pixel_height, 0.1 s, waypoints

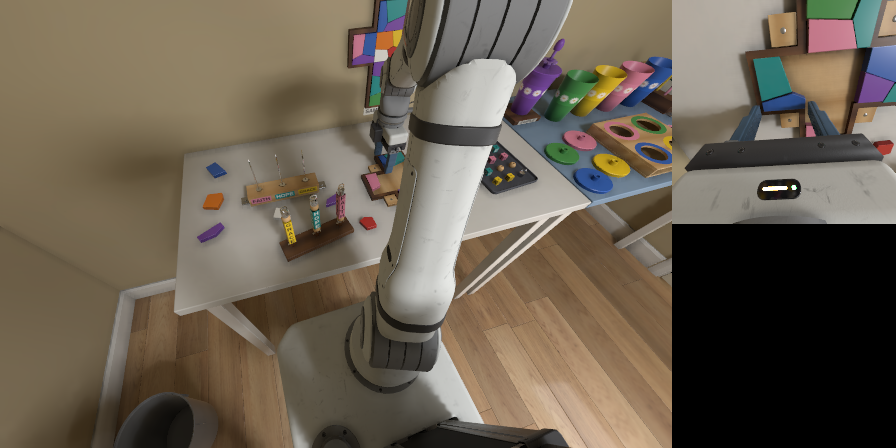R 132 499 566, 0 100 0, 28 0 -96, 67. Camera 527, 0 82 57, 100 0 0

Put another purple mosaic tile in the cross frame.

R379158038500500501498
